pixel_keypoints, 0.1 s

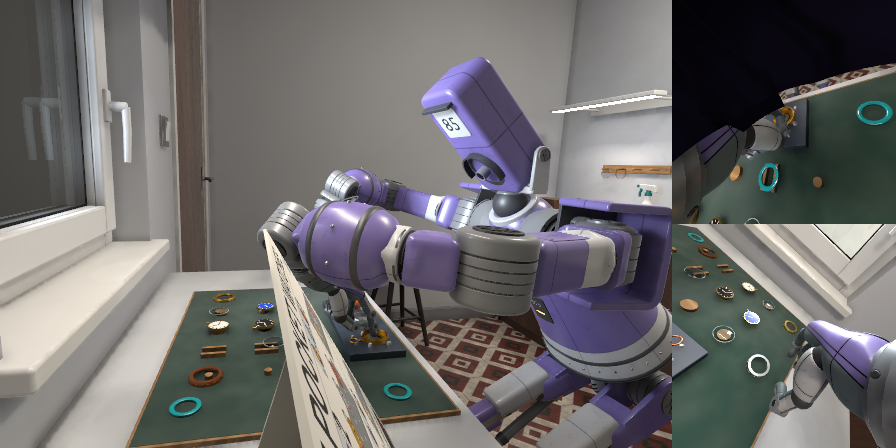R -79 101 991, -3 99 15, -92 3 -38, 28, tips 16 17 107, 16 77 108, 6 44 74, -10 40 66. L 11 198 670, -3 99 15, -77 8 -64, 0, tips 32 -78 95, 29 -110 121, 5 -40 64, -10 -38 58. Base. Camera 1114, 3 -99 -15

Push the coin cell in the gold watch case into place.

R469488500478557501458559498t500500501i500500500m500500500r500500500 L508571501501673500510669501t501500501i500500500m500500500r500500500 B500500500
